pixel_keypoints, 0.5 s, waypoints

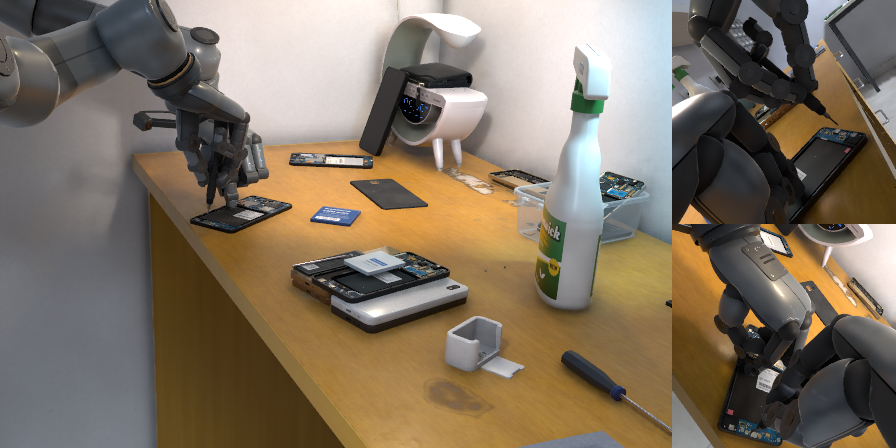R -163 -64 1114, -3 95 32, 72 -20 67, 0, tips 20 40 122, 24 52 124, 6 56 125, -14 43 56. L -136 -30 1185, 23 97 -8, -50 19 84, 0, tips 24 -44 81, 23 -39 120, 6 -44 75, -13 -40 67. Base. Camera 377, 4 -95 -32

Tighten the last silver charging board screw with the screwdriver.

R369285499370426498370419503t499522490i499491495m500484491r500500500 L381348502397475502403471502t500500499i500504498m500500501r500500500 B500500500
